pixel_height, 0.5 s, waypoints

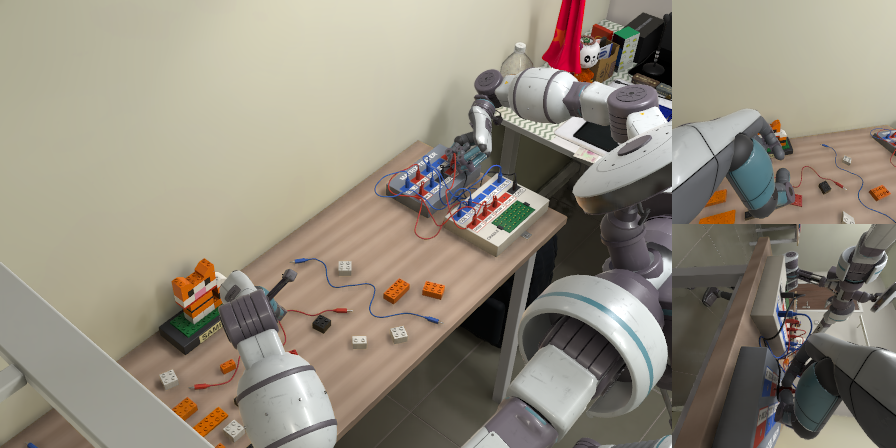R 291 1501 1839, -77 54 -32, 31 -13 -94, 0, tips 23 44 133, 27 68 136, 8 56 79. L -150 1283 1151, 38 82 43, 74 1 -67, 6, tips 24 -39 133, 26 -77 135, 9 -54 93. Camera 1560, -1 68 73, 100 1 0

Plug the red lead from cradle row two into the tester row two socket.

R449166055500500500500t503516492i503485492m500500500 L267302277500500500499t500500500i500500500m500500500
